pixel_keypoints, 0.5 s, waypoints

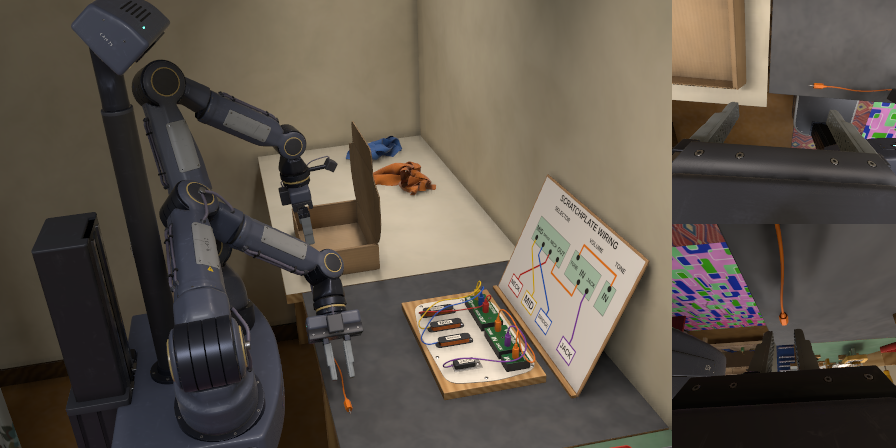R 13 301 1470, 18 93 -32, 98 -14 13, 24. L -71 11 1746, 16 88 45, 17 42 -89, 110. Base. Camera 975, -8 -89 -44

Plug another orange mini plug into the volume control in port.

R499672491500762491521756491 L460438500 B500500500
